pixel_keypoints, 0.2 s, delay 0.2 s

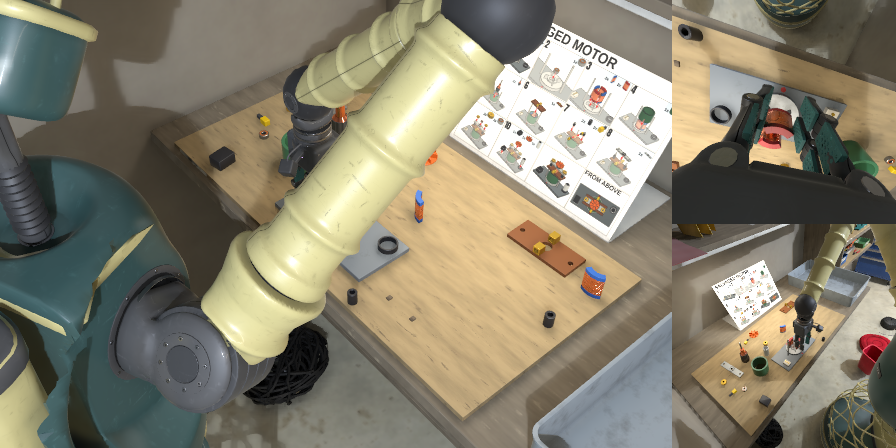R -35 -43 1410, 3 72 70, -62 -54 57, 38. Base. Camera 1068, -3 -71 -70

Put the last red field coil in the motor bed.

R479392506490481507473460504 B500500500
